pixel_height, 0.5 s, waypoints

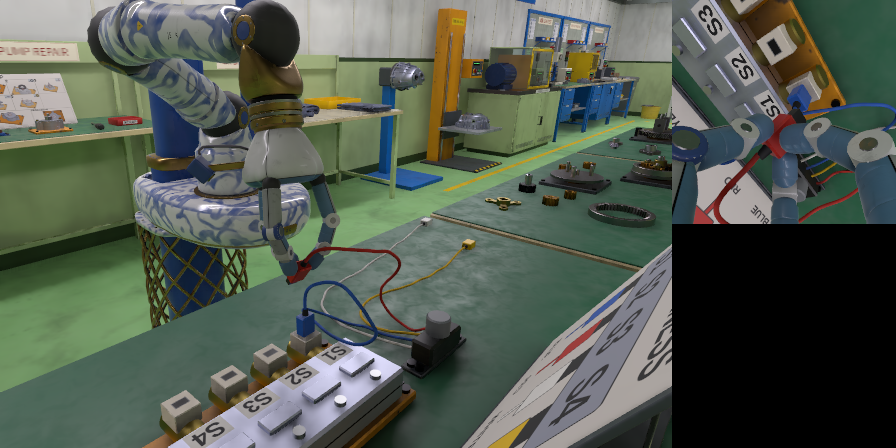R -45 222 491, 13 96 -24, 28 20 94, 11, tips 0 -17 146, 5 3 141, -16 10 146. Base. Camera 376, 0 34 94, 100 -1 0

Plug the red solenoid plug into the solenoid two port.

R273295129479490476489t500514493i495497497m515485490 B500500500
